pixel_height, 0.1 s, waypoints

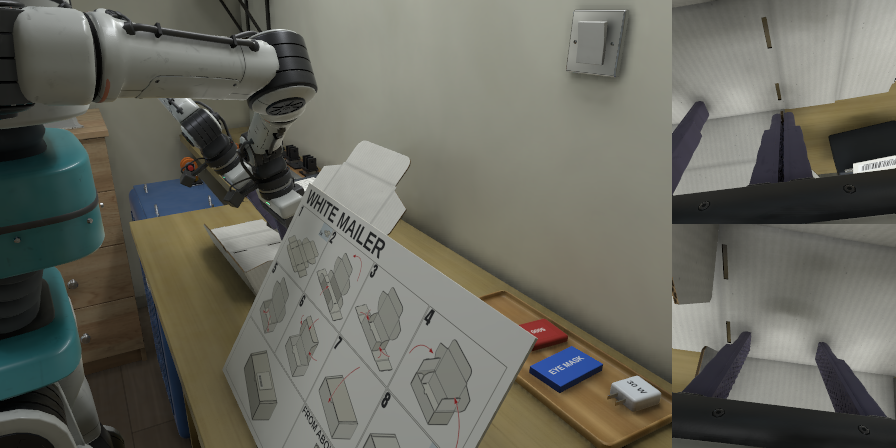R -77 476 958, 23 96 12, -46 0 89, 79. L -147 438 1094, 46 85 25, -47 0 88, 2. Base. Camera 494, -1 38 93, 100 3 0

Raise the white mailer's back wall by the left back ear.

R303267008500500501501 L267227041513501474498 B500500500
